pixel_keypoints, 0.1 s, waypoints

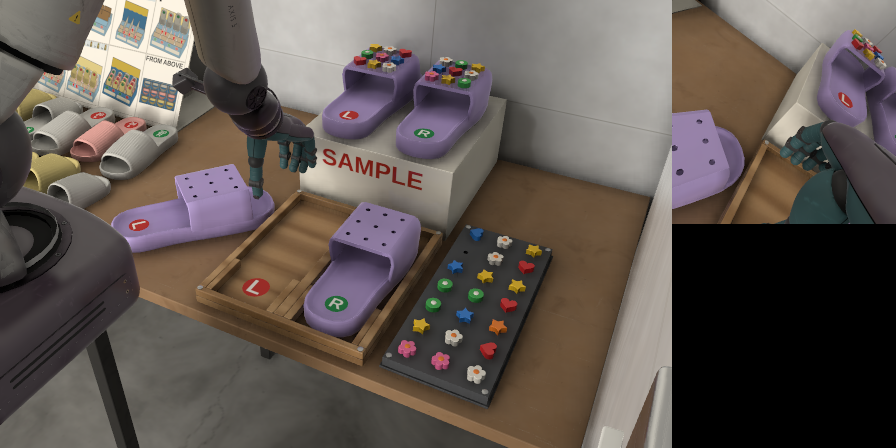R -96 -74 1035, -6 78 62, 46 -53 71, 71, tips 15 4 124, 21 90 125, 4 90 125, -13 90 122, -28 92 108. Base. Camera 656, 0 -80 -59

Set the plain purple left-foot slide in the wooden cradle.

R437316496418447490454396503t501486499i500513500m500514500r500511500l500511495 B500500500
